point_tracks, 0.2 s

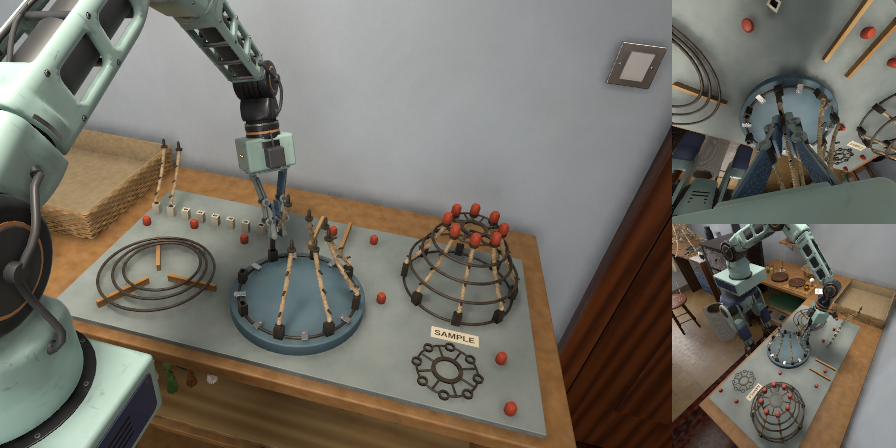R -118 7 940, 9 94 32, 85 -25 47, 7. Base. Camera 686, 8 -82 -57
0: (267.1, 167.2, 0.901)
1: (269.4, 228.2, 0.933)
2: (281.7, 224.8, 0.946)
base: (0.000, 0.000, 0.000)

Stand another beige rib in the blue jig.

0: (267.2, 169.3, 0.905)
1: (271.1, 229.5, 0.939)
2: (280.2, 226.9, 0.948)
